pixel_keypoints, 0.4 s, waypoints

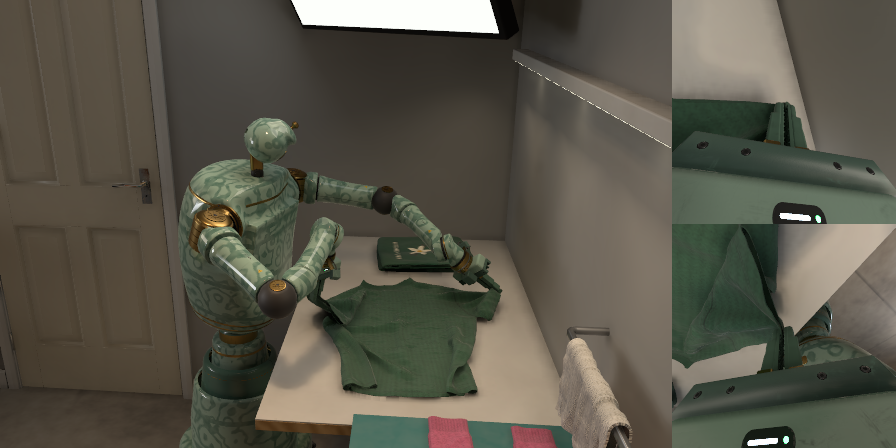R -59 205 1816, -17 85 49, -77 20 -60, 4. L 487 196 1955, 78 59 23, 53 -41 -75, 4. Base. Camera 1708, -1 -94 -33

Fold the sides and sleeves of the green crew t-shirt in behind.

R478535511476584512466588509 L628560500658592502654594498 B500500500
